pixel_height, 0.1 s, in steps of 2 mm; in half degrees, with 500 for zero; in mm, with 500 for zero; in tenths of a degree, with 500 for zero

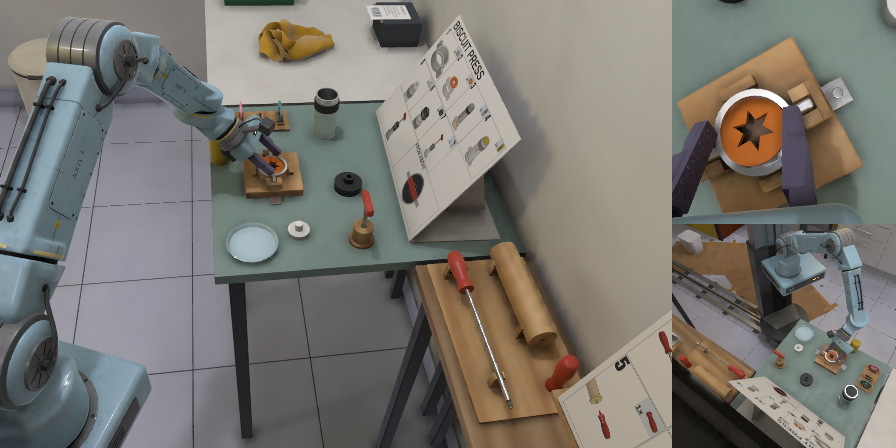R -70 839 915, 71 70 -12, -16 -1 -99, 52. Base. Camera 1690, 6 74 67, 100 -8 0

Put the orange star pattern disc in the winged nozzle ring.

R268167426500500500512 B500500500
